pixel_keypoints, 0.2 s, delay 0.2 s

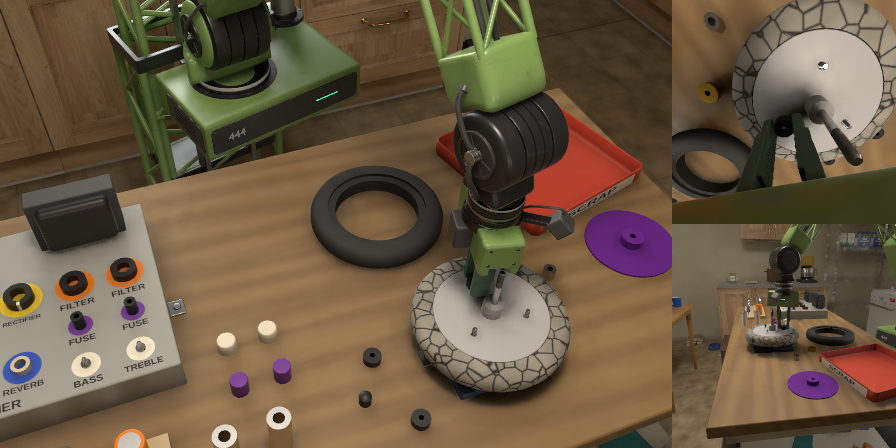R 180 79 893, 0 69 73, 10 72 -68, 21. Base. Camera 769, 0 -68 -73

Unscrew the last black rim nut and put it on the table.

R652494500631583490643596510 B500500500
